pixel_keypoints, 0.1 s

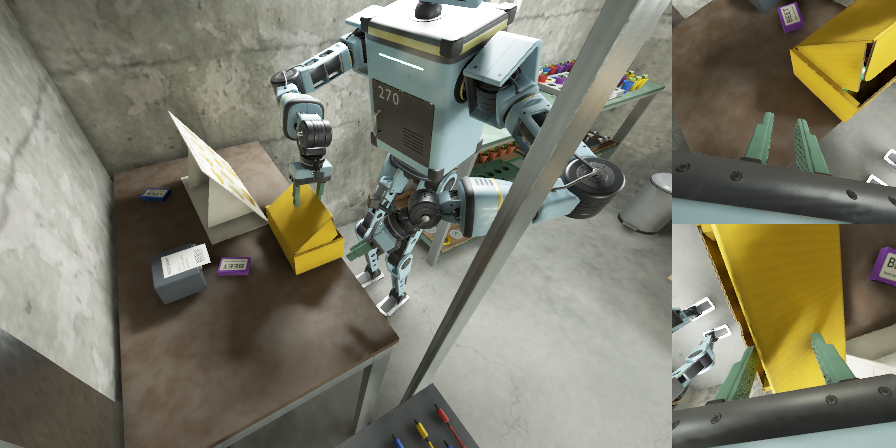R -86 -71 910, -16 76 63, -87 20 -45, 61. L 45 72 770, -72 51 48, 31 -38 87, 25. Base. Camera 719, 2 -72 -69

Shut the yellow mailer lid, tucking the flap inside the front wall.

R481415520483466512462468512 L549501471520535490511546494 B500500500
